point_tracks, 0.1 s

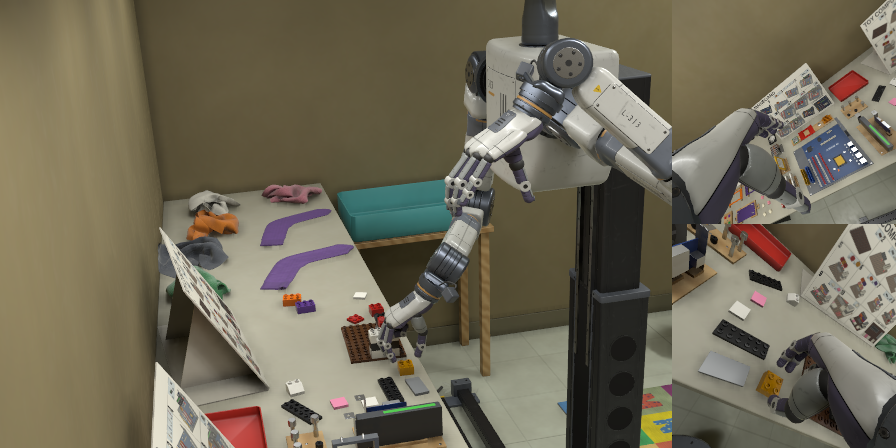R 150 282 1857, 7 94 34, -99 10 -7, 40, tips 15 19 124, 24 74 125, 6 74 125, -10 40 66, -21 39 59. L 231 -36 1269, 7 94 34, 98 -12 14, 96, tips 15 12 123, 21 -106 124, 4 -106 125, -13 -107 122, -28 -104 102. Base. Camera 948, -7 -94 -34
0: (401.5, 302.6, 1.817)
1: (417.6, 350.9, 1.859)
2: (390.4, 354.0, 1.855)
3: (0.015, 0.019, 0.124)
4: (0.024, 0.074, 0.125)
5: (0.006, 0.074, 0.125)
6: (-0.010, 0.040, 0.066)
7: (-0.021, 0.039, 0.059)
10: (489.2, 120.0, 1.228)
11: (527.0, 194.4, 1.277)
12: (452.3, 203.5, 1.261)
13: (0.015, 0.012, 0.123)
14: (0.021, -0.106, 0.124)
15: (0.004, -0.106, 0.125)
16: (-0.013, -0.107, 0.122)
17: (-0.028, -0.104, 0.102)
base: (0.000, 0.000, 0.000)

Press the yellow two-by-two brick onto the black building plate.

0: (401.7, 308.1, 1.821)
1: (417.8, 356.2, 1.864)
2: (390.7, 359.3, 1.860)
4: (0.023, 0.075, 0.125)
5: (0.007, 0.075, 0.125)
10: (489.2, 119.9, 1.228)
11: (527.0, 194.3, 1.277)
12: (452.3, 203.5, 1.261)
